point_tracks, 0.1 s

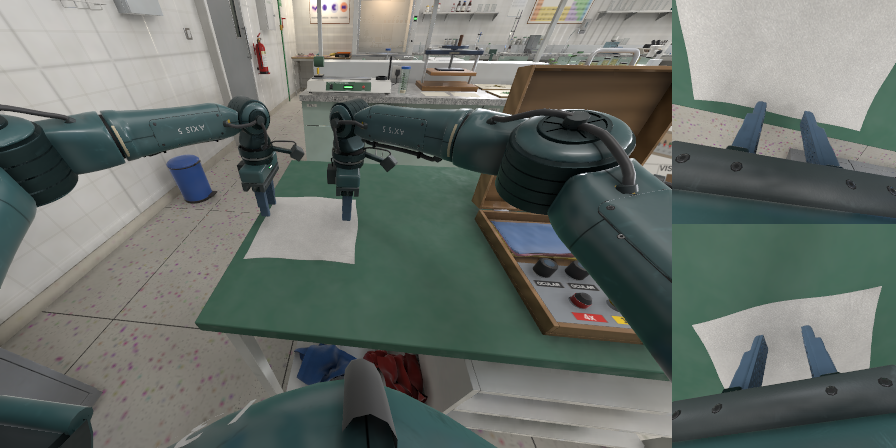R 27 -35 551, 0 77 64, -6 64 -76, 40. L -168 -47 561, -2 76 64, -8 64 -76, 40. Base. Head 6 40. Camera 1182, 0 -77 -64
0: (347.5, 163.0, 0.473)
1: (346.0, 201.8, 0.574)
2: (345.6, 216.3, 0.528)
10: (257.9, 158.9, 0.484)
11: (263.9, 211.6, 0.538)
12: (271.3, 197.7, 0.584)
base: (0.000, 0.000, 0.000)
head: (0.098, 0.700)

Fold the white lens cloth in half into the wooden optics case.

0: (347.4, 165.4, 0.477)
1: (346.0, 203.5, 0.577)
2: (345.5, 218.1, 0.531)
10: (257.9, 161.7, 0.487)
11: (263.9, 213.8, 0.541)
12: (271.2, 199.8, 0.587)
